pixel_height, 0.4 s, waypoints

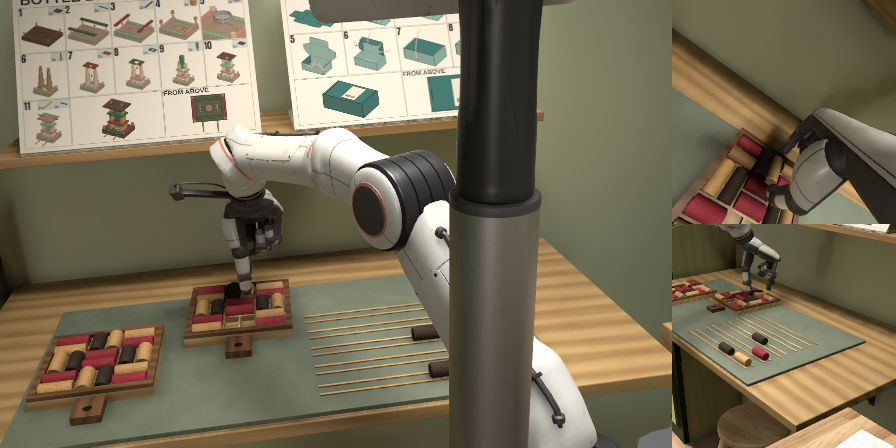R -204 562 1196, 1 100 -7, -10 7 99, 40, tips 21 24 176, 21 109 178, 9 62 94, -14 58 83, -31 57 75. Base. Camera 629, -2 36 93, 100 6 0

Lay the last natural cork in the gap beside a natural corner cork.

R292278083503457502501t500499500i500500501m500500511r500499509l501499507 B500500500
